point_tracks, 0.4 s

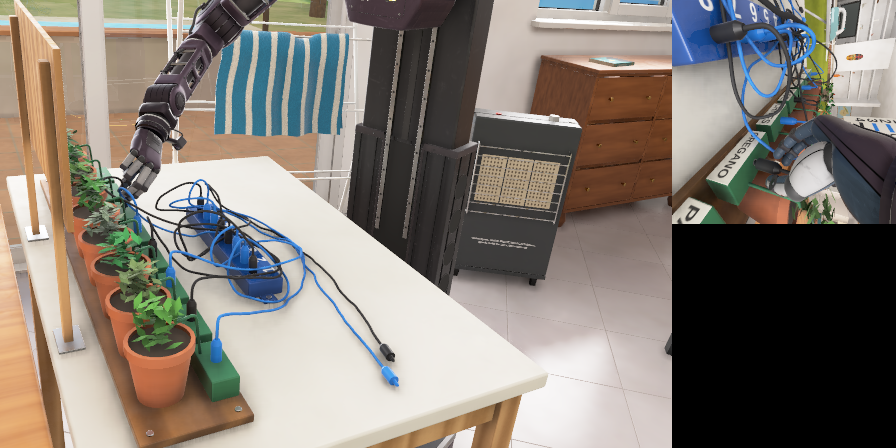R -387 -61 1190, -63 78 -5, 52 38 -76, 19, tips 13 24 105, 20 55 105, 5 55 105, -8 34 55, -18 33 50. Base. Camera 536, 9 -91 -40
0: (166.5, 139.8, 1.196)
1: (121.8, 186.5, 1.205)
2: (127.5, 193.6, 1.175)
3: (0.013, 0.024, 0.105)
4: (0.020, 0.055, 0.105)
5: (0.005, 0.055, 0.105)
6: (-0.008, 0.034, 0.055)
7: (-0.018, 0.033, 0.050)
base: (0.000, 0.000, 0.000)

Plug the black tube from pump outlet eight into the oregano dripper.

0: (150.5, 129.8, 1.164)
1: (122.3, 184.4, 1.203)
2: (125.2, 192.0, 1.171)
5: (0.005, 0.055, 0.106)
